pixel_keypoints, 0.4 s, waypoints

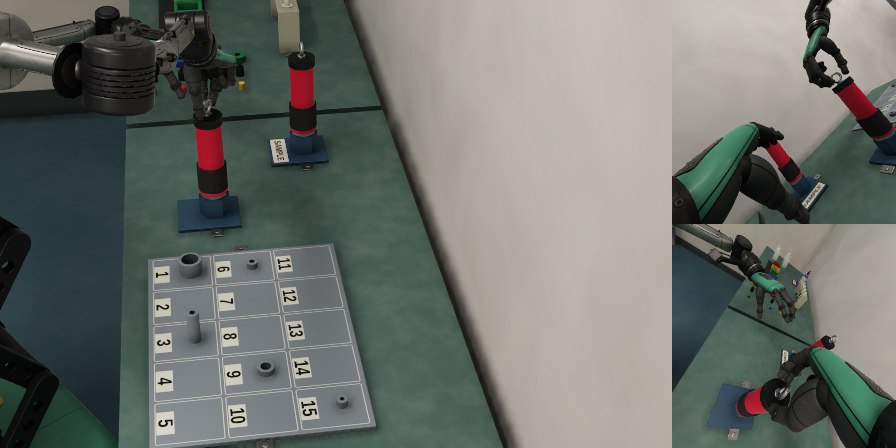R -231 -209 1963, 0 83 56, 16 -55 82, 36, tips 15 21 124, 23 73 125, 7 73 125, -10 41 66, -21 39 59. L -274 -284 2194, 64 75 14, -62 41 67, 96, tips 15 12 123, 21 -106 124, 4 -106 125, -12 -107 122, -28 -104 102. Base. Camera 1184, 0 -82 -58

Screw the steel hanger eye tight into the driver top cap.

R365229499375332502362313496t500500500i500500500m500500500r500500500l500500499 L320212500 B500500500
